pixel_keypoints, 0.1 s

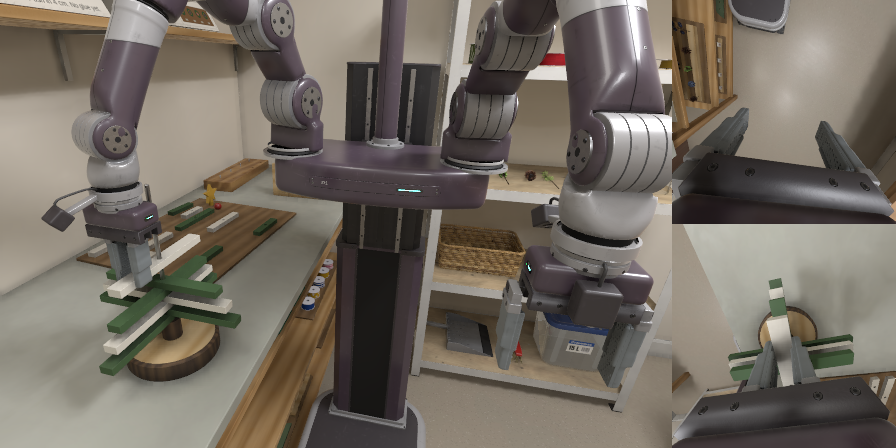R -325 83 626, -3 92 39, -97 -13 23, 23. L 234 146 414, -2 92 39, 98 10 -19, 94. Base. Camera 531, 2 -92 -39

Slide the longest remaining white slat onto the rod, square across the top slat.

R288494517306596519296592511 L748555500 B500500500
